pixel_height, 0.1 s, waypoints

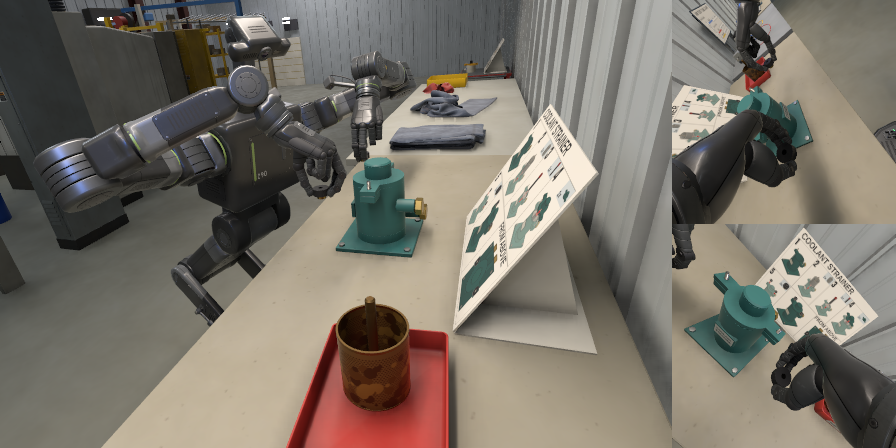R -57 267 720, 0 100 0, 99 0 -10, 25, tips 15 26 124, 24 65 125, 6 66 125, -10 41 57, -22 41 52. L 40 281 982, 0 100 0, 18 0 98, 25, tips 15 -26 124, 24 -65 125, 6 -66 125, -10 -41 57, -21 -40 52. Base. Camera 436, -4 43 90, 99 10 0

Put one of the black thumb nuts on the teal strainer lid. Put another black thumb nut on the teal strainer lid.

R339170198500486500485t501514496i499493498m500492497r500500500l500501499 L365143185500481500486t501486496i499507498m500506497r500500500l500499499 B500501500
